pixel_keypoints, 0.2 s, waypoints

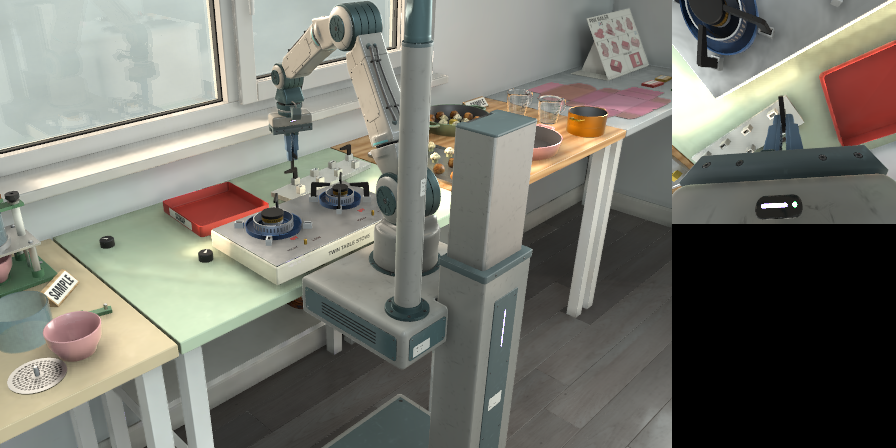R -122 -190 1851, 2 90 44, -94 17 -31, 5. Base. Camera 795, -1 -90 -44

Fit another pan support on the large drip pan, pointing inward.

R445339481451403481445404481 B500500500
